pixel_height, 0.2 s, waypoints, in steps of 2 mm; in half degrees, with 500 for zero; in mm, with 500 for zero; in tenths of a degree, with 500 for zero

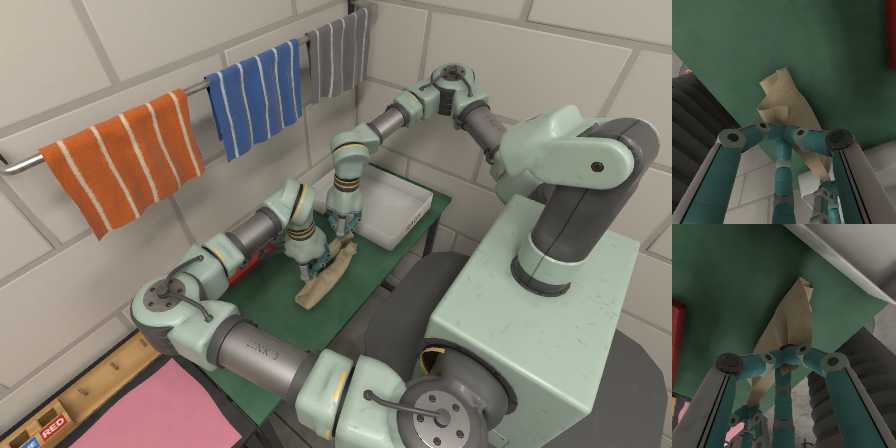R -6 688 635, -9 99 -10, 80 2 -60, 0, tips 0 -7 142, 8 1 143, -8 4 142. L -78 689 521, 6 99 8, -80 0 60, 1, tips 0 8 143, 8 -3 143, -7 -5 143. Base. Camera 1625, -2 72 70, 100 3 0

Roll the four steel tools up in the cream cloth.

R347240461499499500527t500522485i469486473m529484474 L318276461500500499526t500478484i471516474m529517473 B500500500
